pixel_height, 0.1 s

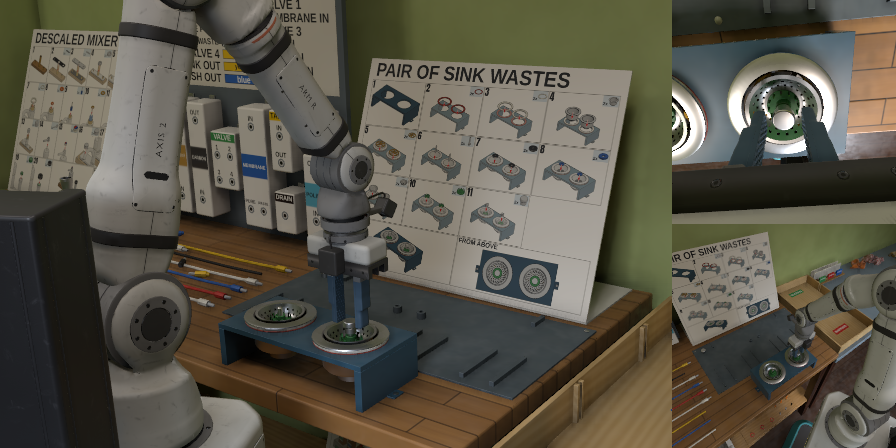R -5 516 1229, 0 100 0, 78 0 -63, 32. Camera 618, -1 29 96, 100 5 0

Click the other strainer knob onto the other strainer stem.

R347299123
